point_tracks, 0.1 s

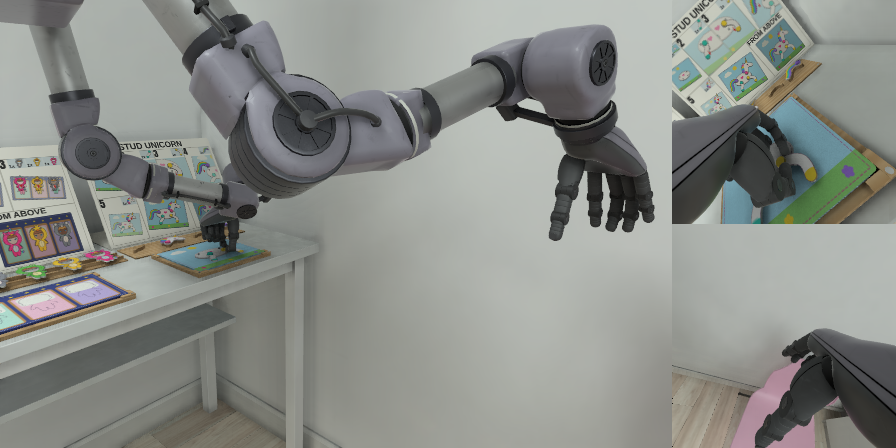R 325 2 608, -2 97 25, 83 -12 54, 96, tips 15 -12 123, 26 105 124, 5 106 125, -16 106 122, -40 102 103. L -282 69 1170, -2 97 25, 69 20 -70, 4, tips 15 -31 109, 22 -56 111, 5 -45 62, -12 -43 55, -28 -40 51. Base. Camera 1143, 2 -97 -25
0: (595.6, 132.5, 0.578)
1: (555.6, 230.3, 0.577)
2: (603.0, 219.5, 0.640)
3: (0.015, -0.012, 0.123)
4: (0.026, 0.105, 0.124)
5: (0.005, 0.106, 0.125)
6: (-0.016, 0.106, 0.122)
7: (-0.040, 0.102, 0.103)
10: (222.5, 204.1, 1.140)
11: (226.9, 251.2, 1.162)
12: (221.9, 248.9, 1.179)
13: (0.015, -0.031, 0.109)
14: (0.022, -0.056, 0.111)
15: (0.005, -0.045, 0.062)
16: (-0.012, -0.043, 0.055)
17: (-0.028, -0.040, 0.051)
base: (0.000, 0.000, 0.000)

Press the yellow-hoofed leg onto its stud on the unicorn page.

0: (595.5, 132.6, 0.578)
1: (555.5, 230.4, 0.577)
2: (603.0, 219.6, 0.640)
10: (222.4, 200.6, 1.140)
11: (227.0, 247.9, 1.162)
12: (221.7, 245.5, 1.180)
13: (0.015, -0.030, 0.109)
14: (0.022, -0.057, 0.111)
16: (-0.012, -0.042, 0.056)
17: (-0.027, -0.040, 0.051)
